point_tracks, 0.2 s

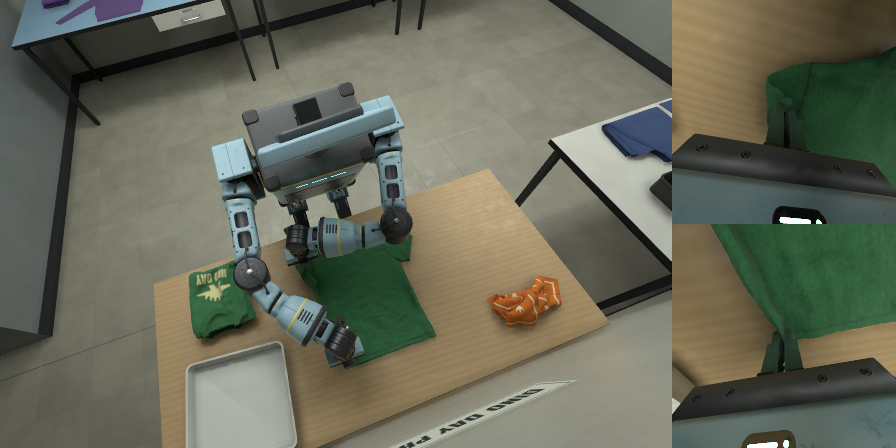R 38 444 1012, 12 58 81, 94 -33 9, 4. L -121 152 1154, 1 51 86, 95 -28 16, 4. Base. Camera 1131, -7 -49 -87
0: (342.9, 349.3, 0.915)
1: (343.2, 359.7, 1.011)
2: (350.0, 357.0, 1.013)
10: (299.3, 249.7, 1.050)
11: (305.7, 262.7, 1.156)
12: (299.6, 264.6, 1.152)
base: (0.000, 0.000, 0.000)

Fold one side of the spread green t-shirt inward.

0: (344.5, 347.2, 0.911)
1: (344.2, 358.9, 1.005)
2: (351.7, 355.9, 1.008)
10: (300.3, 247.3, 1.033)
11: (306.9, 260.7, 1.138)
12: (300.1, 262.8, 1.134)
